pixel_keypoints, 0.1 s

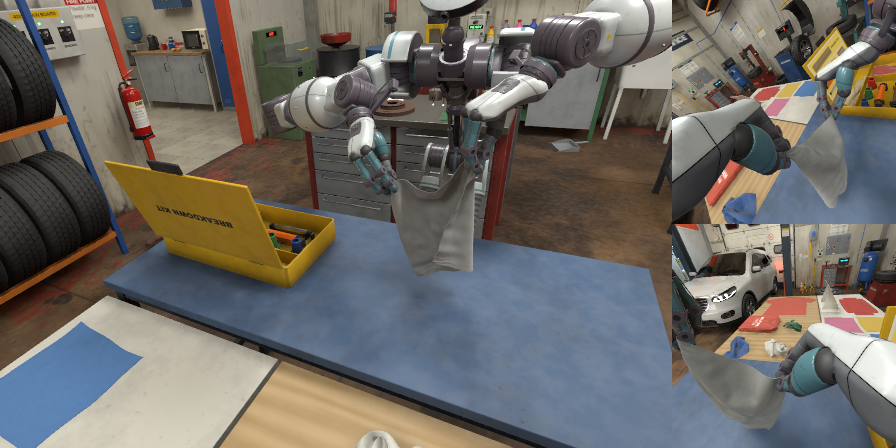R 123 -89 890, 54 83 10, -52 43 -74, 0, tips 21 51 154, 30 67 155, 6 62 154. L 274 -122 774, -7 88 48, 91 -14 39, 0, tips 19 -51 154, 31 -62 155, 6 -63 154. Base. Camera 668, -7 -86 -51

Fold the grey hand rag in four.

R525363480552433492547439485t502522491i499485494m501493497 L652321500640413498635415495t504480493i498514494m501505497 B500500500
